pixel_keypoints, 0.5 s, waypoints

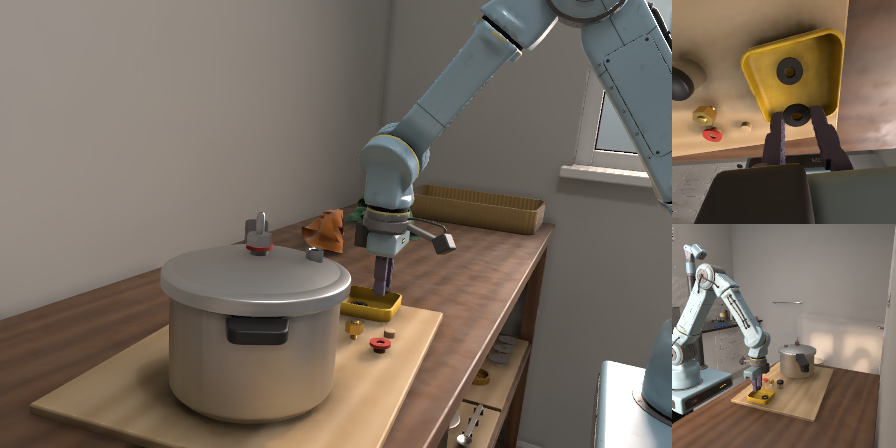R 67 94 903, -9 97 22, 32 -18 93, 27. Camera 335, 8 -97 -21

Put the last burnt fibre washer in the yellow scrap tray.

R550493504538615507545602501
